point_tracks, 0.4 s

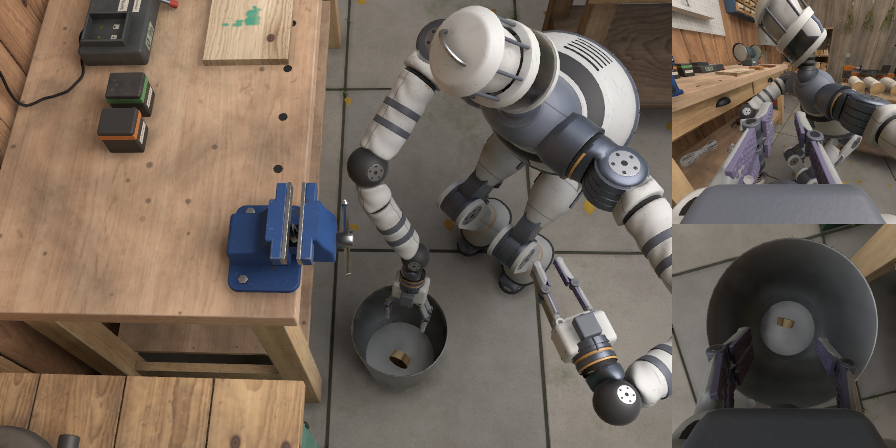R 180 240 1866, -3 71 70, -95 -24 21, 80. L 357 80 1214, -29 -82 50, 95 -30 6, 27. Camera 2064, -8 -44 -90
0: (409.8, 286.3, 1.782)
1: (424.2, 322.1, 1.856)
2: (386.4, 311.8, 1.876)
10: (582.2, 335.7, 1.154)
11: (562.5, 266.9, 1.215)
12: (535.9, 275.5, 1.212)

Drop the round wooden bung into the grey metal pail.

0: (412.1, 270.7, 1.741)
1: (426.8, 307.7, 1.815)
2: (388.2, 297.3, 1.835)
10: (582.2, 335.7, 1.154)
11: (562.5, 266.9, 1.215)
12: (535.9, 275.6, 1.213)
